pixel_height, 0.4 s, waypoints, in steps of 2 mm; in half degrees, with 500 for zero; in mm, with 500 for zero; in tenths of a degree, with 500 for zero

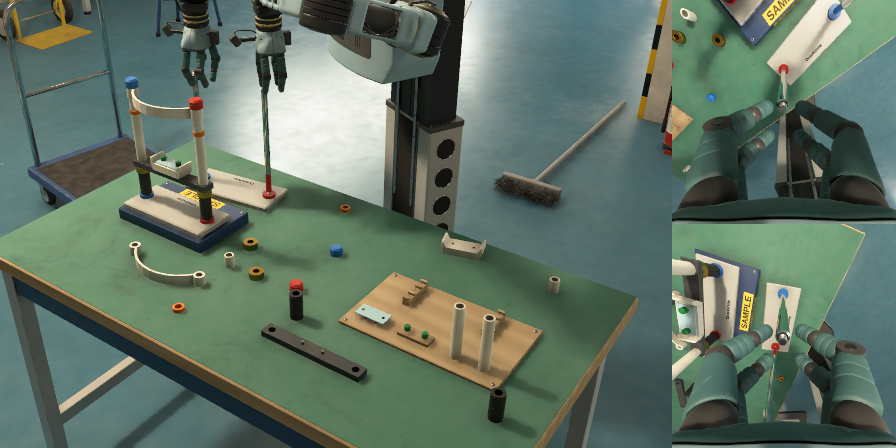R -325 754 1897, 1 100 0, 32 -1 95, 23, tips 19 -19 131, 19 20 131, -19 20 131, -19 -19 131. L -150 734 1815, 1 100 0, -25 0 97, 22, tips 19 19 131, 19 -19 131, -19 -19 131, -19 18 131. Base. Camera 1787, 0 52 85, 100 0 0

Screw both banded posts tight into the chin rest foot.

R201080513500500500499t500501500i500500500m500500500r500500500 L271093514500500500501t500500501i500499500m500499500r500501500 B500500500
